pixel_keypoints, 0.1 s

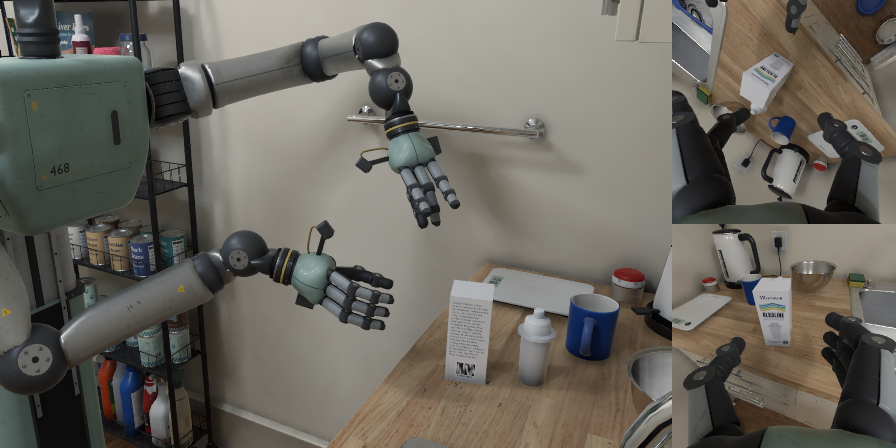R 73 116 971, 95 29 -6, -15 29 -95, 92, tips 0 -56 145, 23 54 147, 0 54 147, -23 54 147. L 158 -11 1031, 27 96 -3, -7 5 100, 80, tips 0 50 145, 23 -102 129, 0 -48 147, -23 -102 129. Camera 558, 0 -95 -32

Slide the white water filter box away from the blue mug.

R498584544570595527558640530t500500500i500500500m500500500r500500500 L581411454599509468603521466t500499500i500500499m500499500r500500499
